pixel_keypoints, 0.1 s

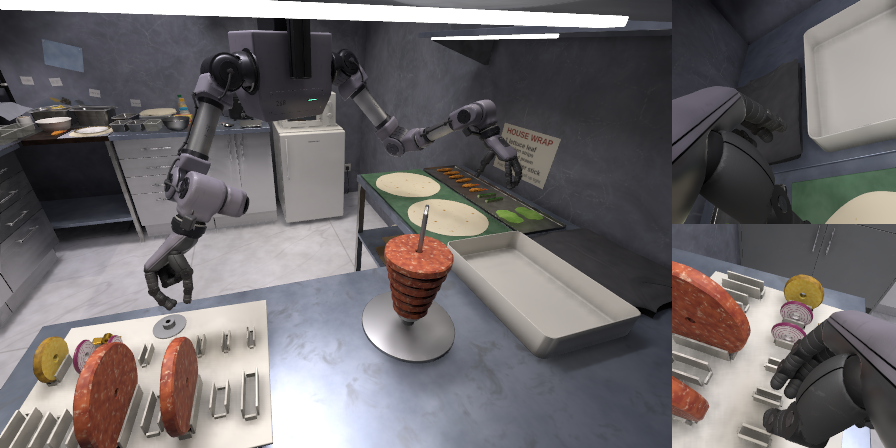R -320 153 635, 25 96 15, -96 26 -5, 18, tips 15 30 124, 22 63 125, 5 64 125, -11 40 66, -27 38 60. L 522 -147 1034, -1 87 50, -63 -39 67, 96, tips 15 12 123, 26 -105 124, 5 -106 125, -16 -106 122, -40 -102 103. Base. Camera 590, 1 -87 -50

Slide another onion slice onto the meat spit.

R307537507324621502307625499t500500500i500500500m500500500r500500500l500500500 L666379500
